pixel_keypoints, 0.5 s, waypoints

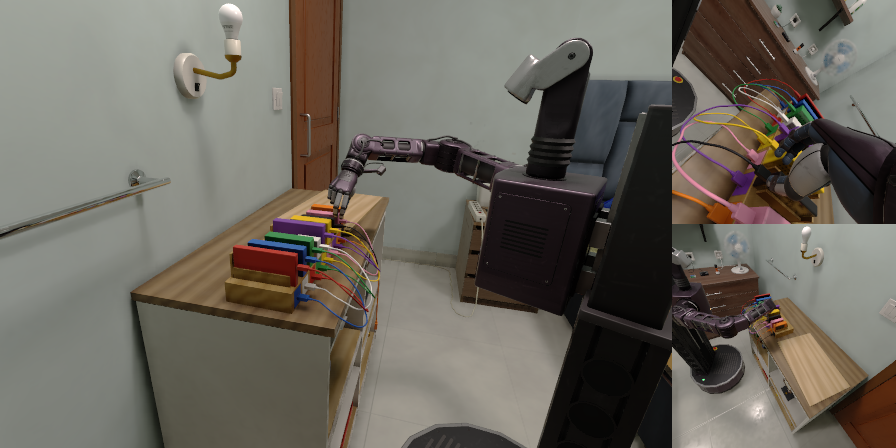R 14 -31 984, -22 91 34, -32 26 -91, 23, tips 13 22 105, 21 57 105, 5 57 106, -9 34 51, -18 34 46. Base. Camera 1214, 3 -94 -34

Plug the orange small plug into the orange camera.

R534403487518463474515465480t500500500i500499500m500500500r500500505l501499502 B500500500
